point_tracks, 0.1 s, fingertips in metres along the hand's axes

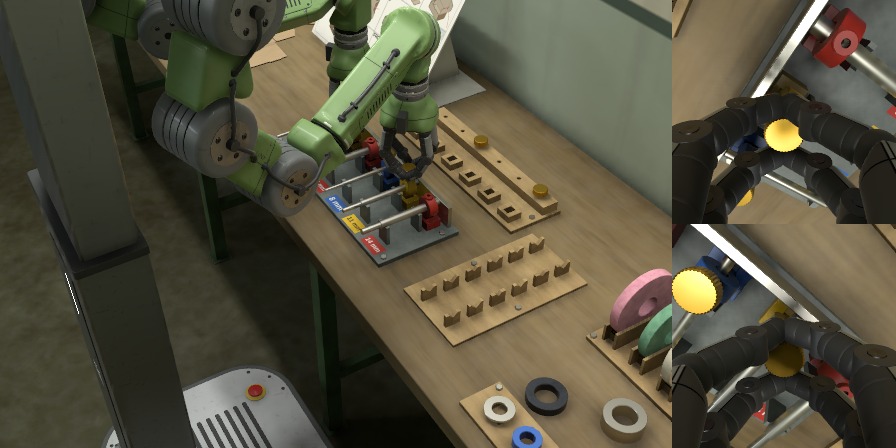R 124 -97 1509, 4 76 65, 94 18 -27, 0, tips 19 -4 146, 18 5 146, -18 5 145, -18 -4 146. L 32 -205 1640, 4 76 65, -48 58 -66, 0, tips 19 4 146, 18 -6 146, -18 -5 147, -18 5 147. Base. Camera 1001, -4 -76 -65
0: (408.6, 106.7, 1.431)
1: (402.0, 165.2, 1.512)
2: (413.3, 167.2, 1.506)
3 thumb: (0.019, -0.004, 0.146)
4 index: (0.018, 0.005, 0.146)
5 middle: (-0.018, 0.005, 0.145)
6 ring: (-0.018, -0.004, 0.146)
10: (350.4, 55.5, 1.562)
11: (349.6, 115.3, 1.633)
12: (354.6, 109.9, 1.646)
13 thumb: (0.019, 0.004, 0.146)
14 index: (0.018, -0.006, 0.146)
15 middle: (-0.018, -0.005, 0.147)
16 ring: (-0.018, 0.005, 0.147)
base: (0.000, 0.000, 0.000)

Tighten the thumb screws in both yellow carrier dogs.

0: (408.6, 106.5, 1.431)
1: (401.9, 165.1, 1.511)
2: (413.3, 167.0, 1.506)
3 thumb: (0.019, -0.007, 0.145)
4 index: (0.018, 0.005, 0.144)
5 middle: (-0.018, 0.005, 0.144)
6 ring: (-0.018, -0.005, 0.145)
10: (350.4, 55.4, 1.562)
11: (349.7, 115.2, 1.633)
12: (354.7, 109.8, 1.646)
13 thumb: (0.018, 0.008, 0.146)
14 index: (0.018, -0.007, 0.145)
15 middle: (-0.018, -0.007, 0.146)
16 ring: (-0.018, 0.007, 0.146)
